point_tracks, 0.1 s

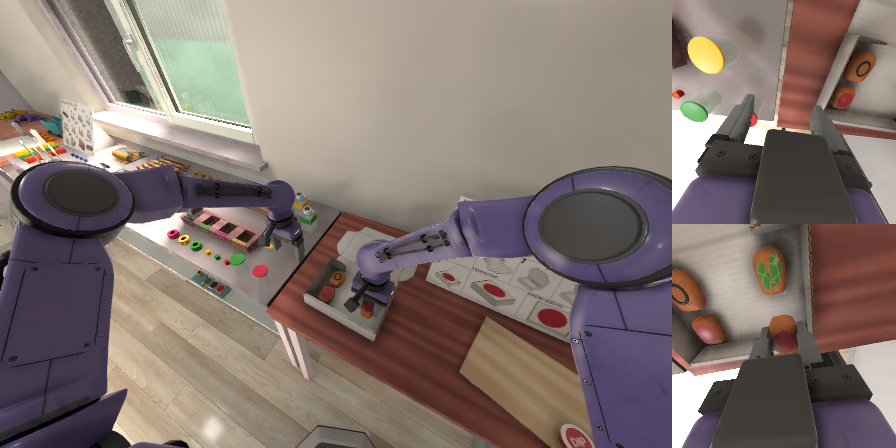R 92 230 625, 1 75 67, 86 33 -38, 36. L -148 85 700, 0 74 67, 87 33 -37, 80. Base. Camera 667, 0 -74 -68
0: (372.6, 280.9, 0.545)
1: (359.0, 300.9, 0.636)
2: (377.5, 310.4, 0.614)
10: (281.3, 221.8, 0.619)
11: (300.6, 256.5, 0.681)
12: (275.3, 244.3, 0.718)
base: (0.000, 0.000, 0.000)

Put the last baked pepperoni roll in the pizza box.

0: (369.7, 286.5, 0.566)
1: (356.7, 304.9, 0.656)
2: (374.3, 314.1, 0.636)
10: (281.7, 221.7, 0.618)
11: (301.0, 256.5, 0.681)
12: (275.6, 244.3, 0.718)
